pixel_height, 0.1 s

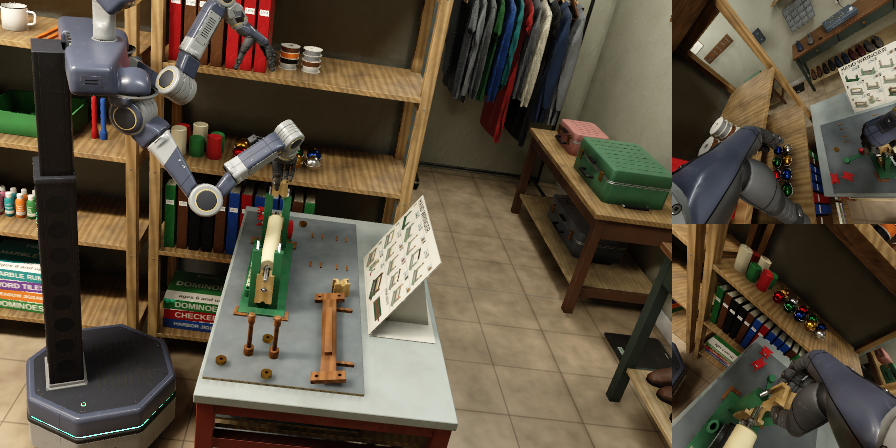R -66 871 1897, 0 100 0, -8 0 100, 25, tips 14 26 124, 21 66 125, 4 65 125, -13 64 122, -28 64 110. L -180 558 2067, 0 100 0, -92 0 -39, 96, tips 15 12 123, 21 -106 124, 4 -106 125, -13 -107 122, -28 -104 102. Base. Camera 1114, 7 46 89, 99 -14 0

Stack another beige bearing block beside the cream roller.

R276183243500498500485t500516496i500492498m501496498r500496499l500500500 L254066556500500500500 B500500500
